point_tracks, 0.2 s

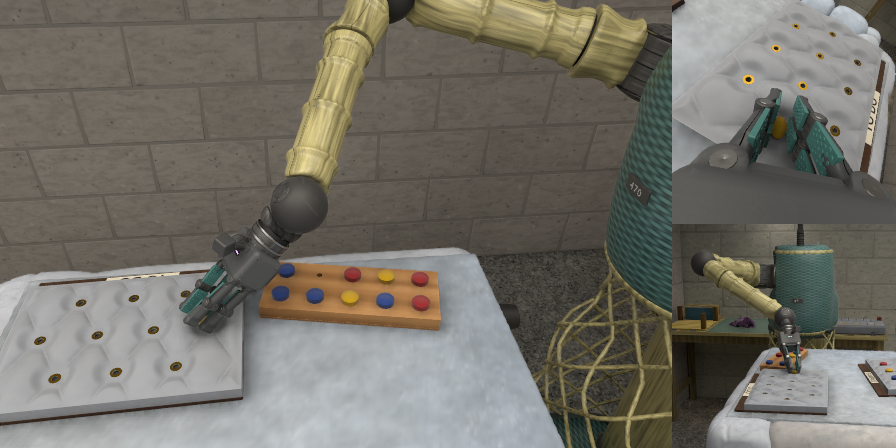R -211 138 856, -68 72 14, -41 -53 74, 19. Camera 681, 0 -80 -60
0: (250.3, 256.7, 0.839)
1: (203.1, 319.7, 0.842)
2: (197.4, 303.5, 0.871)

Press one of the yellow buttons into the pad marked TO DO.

0: (249.9, 256.6, 0.837)
1: (201.3, 315.6, 0.848)
2: (198.3, 307.2, 0.862)
